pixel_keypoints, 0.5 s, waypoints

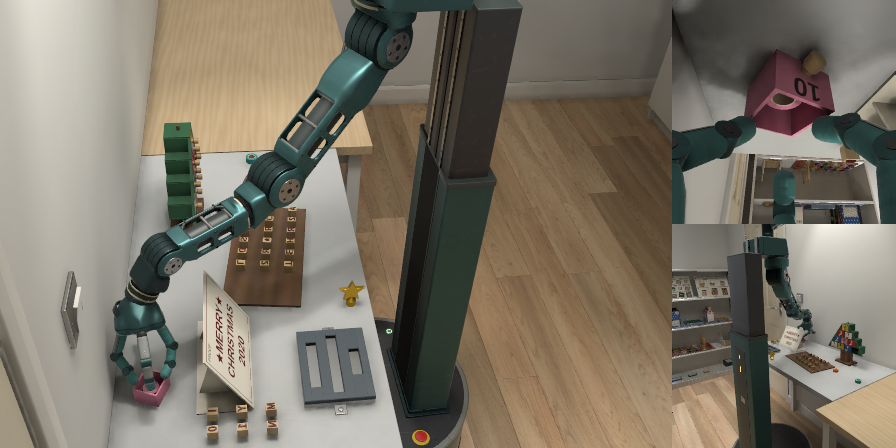R -355 291 1444, 13 98 12, 96 -10 -26, 49, tips 0 -33 152, 29 16 152, -28 16 152. Base. Camera 1228, 4 -76 -64

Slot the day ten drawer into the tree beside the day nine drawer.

R312624478299716484345711493t500490500i509505500m491505500 B500500500
